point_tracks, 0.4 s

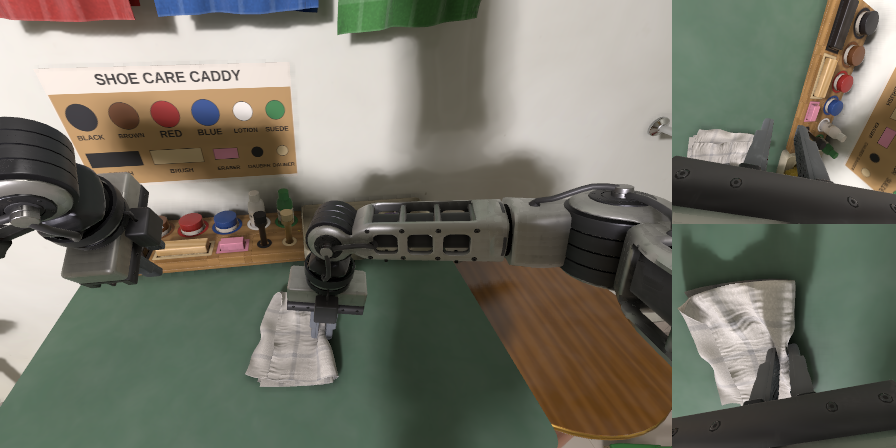R -23 174 535, -10 79 60, 100 8 5, 12. L -243 44 429, -6 39 92, -11 -92 39, 26. Base. Head -10 37. Camera 1264, 0 -80 -60
0: (327.2, 278.2, 0.463)
1: (311.4, 327.9, 0.534)
2: (330.7, 329.2, 0.536)
10: (95.6, 219.4, 0.319)
11: (153.2, 239.7, 0.438)
12: (149.4, 273.0, 0.420)
base: (0.000, 0.000, 0.000)
head: (-0.174, 0.646)

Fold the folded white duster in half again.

0: (326.0, 276.2, 0.461)
1: (311.0, 326.6, 0.532)
2: (329.0, 327.8, 0.533)
10: (95.6, 219.5, 0.319)
11: (153.2, 239.8, 0.438)
12: (149.4, 273.0, 0.421)
